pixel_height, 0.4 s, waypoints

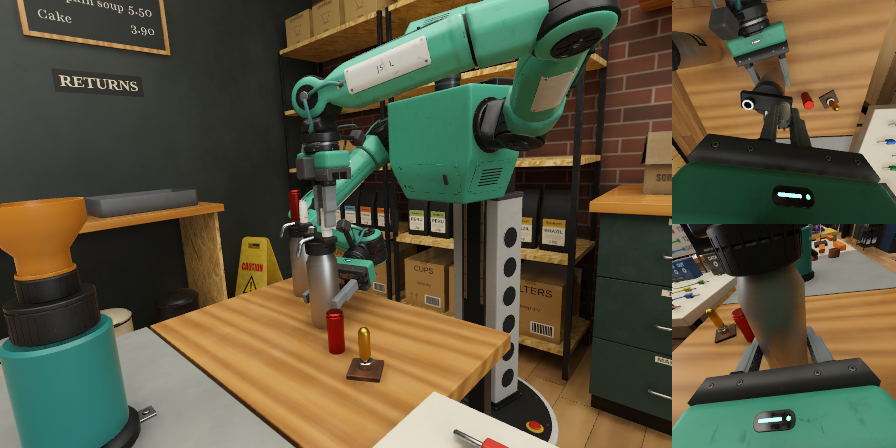R -42 269 682, -53 26 -81, -83 0 55, 60. L -24 110 662, 0 100 1, 52 1 -85, 17. Base. Camera 323, -1 18 98, 100 6 0

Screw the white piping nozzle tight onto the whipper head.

R322298053500500500489 L325219212499614501483 B500500500
